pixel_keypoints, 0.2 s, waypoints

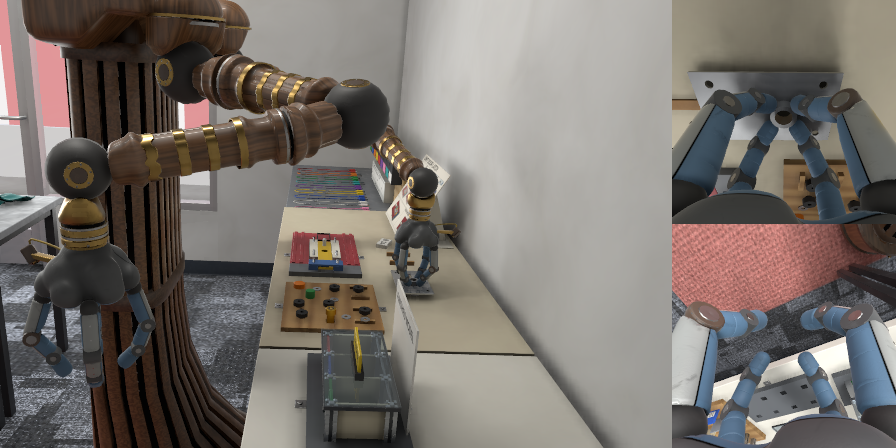R -350 198 821, -5 96 29, 93 -6 37, 60, tips 0 -40 179, 40 0 179, 0 40 179, -40 0 179. L 221 156 1627, -6 95 29, 74 24 -63, 28, tips 0 24 179, 25 0 179, 0 -23 179, -23 0 179. Base. Camera 644, 5 -96 -29

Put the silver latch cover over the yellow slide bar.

R254588500232708501288695499t500500500i500500501m500500501r500500501 L579520500580582503571576497t500486493i480500489m500519490r518500489 B500500500
